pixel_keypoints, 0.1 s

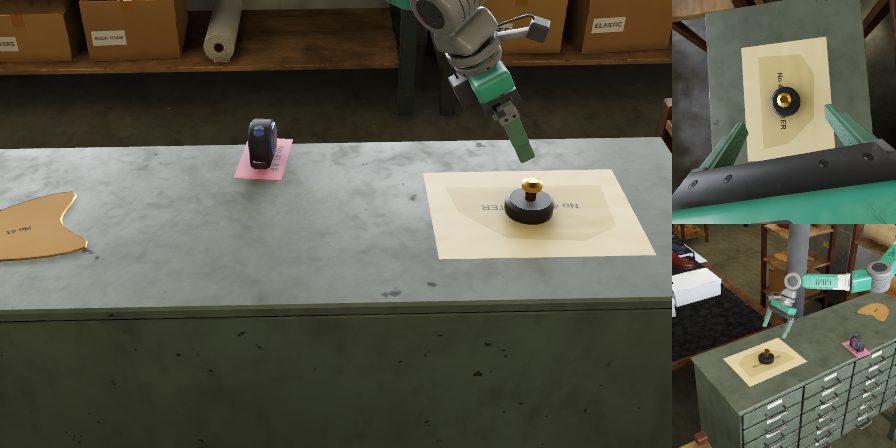R 241 -129 1166, 46 68 58, 15 58 -80, 107. Base. Camera 728, -1 -81 -59

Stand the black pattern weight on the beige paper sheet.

done
